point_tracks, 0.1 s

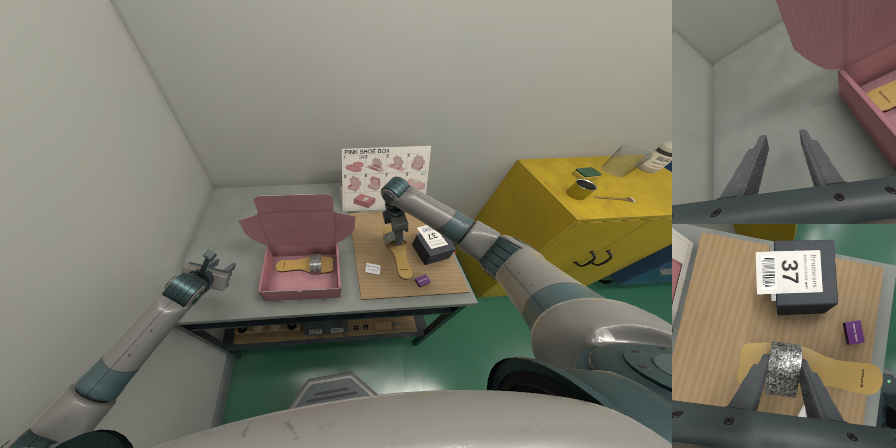R 244 53 893, 23 60 77, 11 77 -63, 44. L -409 149 822, -10 -7 99, 95 29 12, 49. Base. Head -8 50. Camera 835, 0 -64 -77
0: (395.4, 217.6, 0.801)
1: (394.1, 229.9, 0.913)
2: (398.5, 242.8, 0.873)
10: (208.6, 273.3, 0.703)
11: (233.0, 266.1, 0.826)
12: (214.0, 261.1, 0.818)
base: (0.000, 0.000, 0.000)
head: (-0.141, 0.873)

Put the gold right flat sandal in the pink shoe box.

0: (386.6, 220.0, 0.752)
1: (384.4, 233.7, 0.862)
2: (390.6, 244.6, 0.829)
10: (208.6, 273.2, 0.703)
11: (232.9, 266.1, 0.826)
12: (214.0, 261.1, 0.818)
